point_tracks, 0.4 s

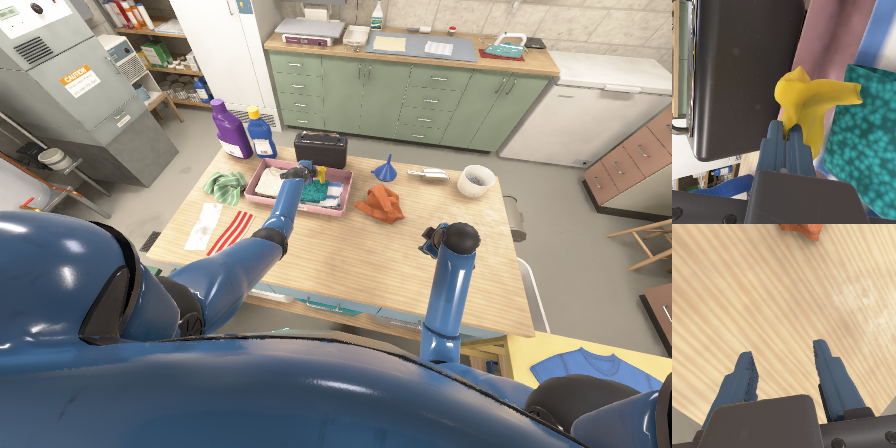R 301 60 727, 10 12 99, 62 -78 3, 51. L -107 -248 1015, 18 -36 91, -5 93 38, 4. Base. Camera 850, 0 -53 -85
0: (441.7, 239.7, 0.609)
1: (421.1, 249.9, 0.726)
2: (434.4, 232.8, 0.728)
10: (303.3, 172.5, 0.905)
11: (311.5, 171.1, 1.019)
12: (311.5, 165.6, 1.010)
base: (0.000, 0.000, 0.000)

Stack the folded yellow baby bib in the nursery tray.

0: (441.7, 239.8, 0.609)
1: (421.1, 250.0, 0.726)
2: (434.4, 232.8, 0.728)
10: (303.5, 175.1, 0.916)
11: (311.7, 172.3, 1.029)
12: (311.7, 166.6, 1.018)
